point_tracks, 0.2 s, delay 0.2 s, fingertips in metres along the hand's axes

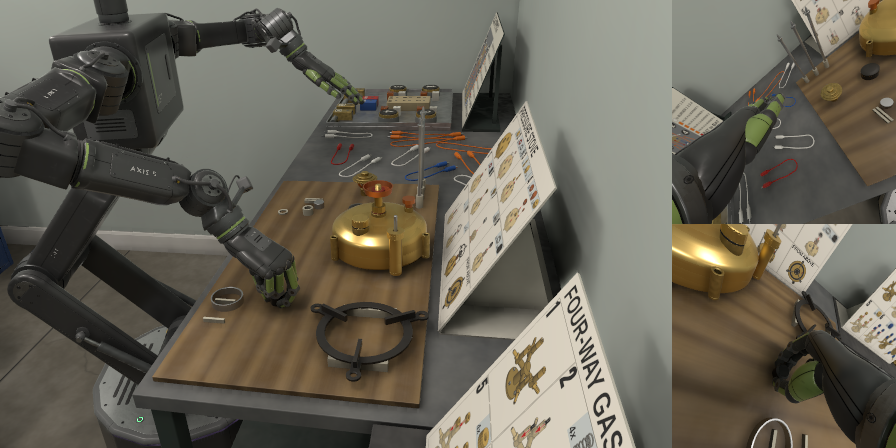R -105 128 1012, 5 88 46, 93 12 -34, 13, tips 16 32 124, 24 61 126, 6 60 125, -10 40 63, -21 39 57. L -42 -295 1465, 1 88 47, -98 -8 17, 29, tips 55 -104 74, 27 -143 97, 5 -153 102, -17 -145 97, -40 -123 85. Base. Camera 601, -5 -88 -46
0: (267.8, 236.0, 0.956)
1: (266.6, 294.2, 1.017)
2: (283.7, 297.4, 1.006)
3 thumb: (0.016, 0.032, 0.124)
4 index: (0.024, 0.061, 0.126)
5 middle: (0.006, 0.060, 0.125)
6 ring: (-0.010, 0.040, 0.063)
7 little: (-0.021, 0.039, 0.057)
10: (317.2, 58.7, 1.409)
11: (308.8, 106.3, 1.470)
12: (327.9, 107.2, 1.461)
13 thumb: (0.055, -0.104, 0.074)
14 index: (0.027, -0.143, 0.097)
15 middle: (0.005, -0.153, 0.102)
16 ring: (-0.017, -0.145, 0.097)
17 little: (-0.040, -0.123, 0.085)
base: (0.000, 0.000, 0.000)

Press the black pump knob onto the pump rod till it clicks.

0: (267.1, 229.4, 0.950)
1: (269.2, 289.0, 1.009)
2: (279.8, 290.9, 1.002)
3 thumb: (0.018, 0.055, 0.115)
4 index: (0.021, 0.048, 0.120)
5 middle: (0.005, 0.049, 0.120)
6 ring: (-0.010, 0.040, 0.059)
7 little: (-0.021, 0.039, 0.054)
10: (317.3, 58.7, 1.409)
11: (309.0, 106.3, 1.469)
12: (327.9, 107.2, 1.461)
